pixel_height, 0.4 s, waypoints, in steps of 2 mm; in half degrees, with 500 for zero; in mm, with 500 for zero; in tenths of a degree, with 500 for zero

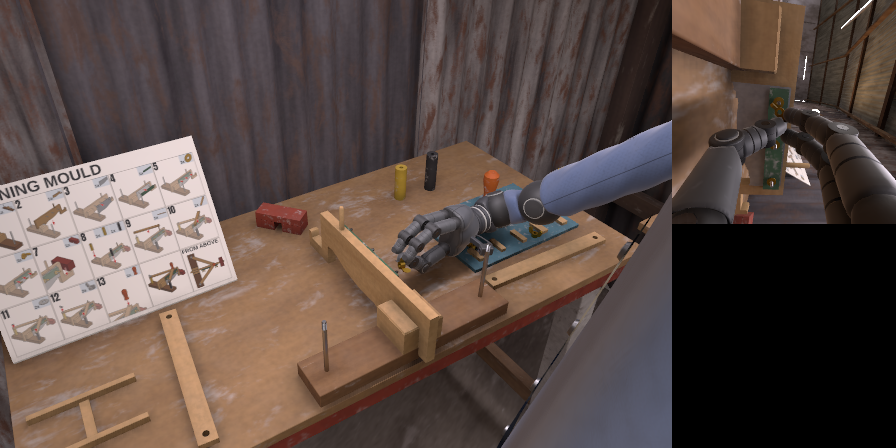R 114 677 828, -80 -5 -60, 7 -100 0, 0, tips 0 -8 176, 15 8 178, -15 6 177. Base. Camera 1593, -2 59 81, 100 3 0

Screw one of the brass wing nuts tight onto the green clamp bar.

R405253458t500503499i500493497m500498499 B500500500
